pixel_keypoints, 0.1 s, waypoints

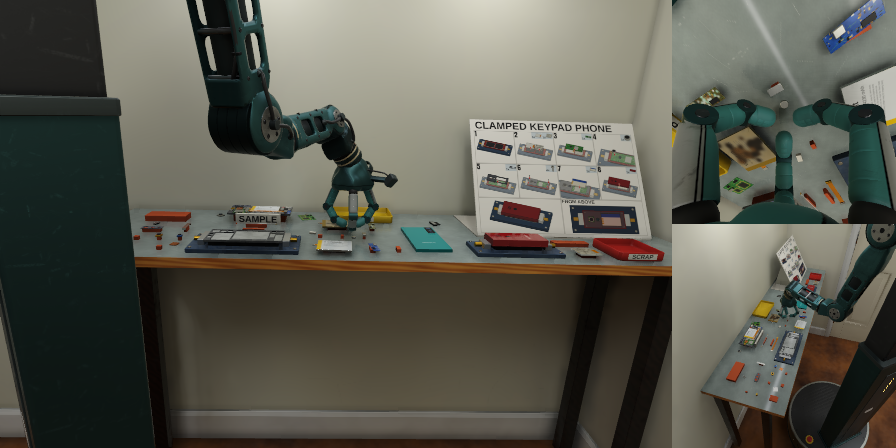R 34 11 965, -2 96 27, -85 12 -51, 21, tips 0 -19 137, 17 10 137, -16 9 136. Base. Camera 296, 3 -96 -28

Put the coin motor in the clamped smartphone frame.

R514441505519517503507519507t500501500i499500500m500500501 B500500501
